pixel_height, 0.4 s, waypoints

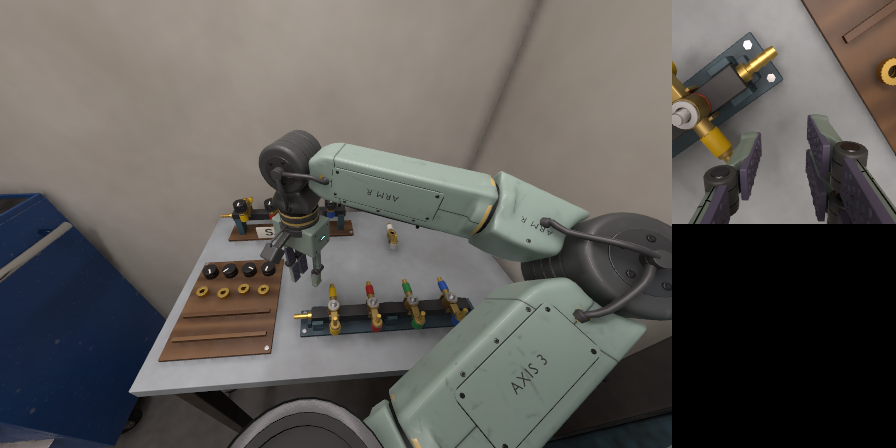R -59 377 291, 0 100 -1, -85 0 52, 32. Base. Camera 467, 0 64 77, 100 0 0

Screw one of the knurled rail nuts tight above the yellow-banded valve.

R260279051500460500500 B500500500
